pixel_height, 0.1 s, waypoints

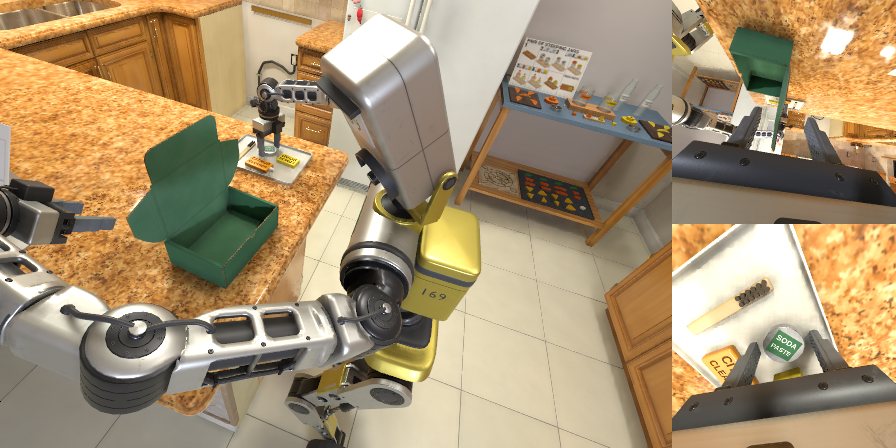R -149 655 1026, 1 100 -1, 54 0 84, 70. L -354 425 402, 31 65 70, -92 0 40, 60. Base. Camera 677, 9 69 71, 99 -13 0

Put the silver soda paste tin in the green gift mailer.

R268149017500501500500 L088215252500500500500 B500500501
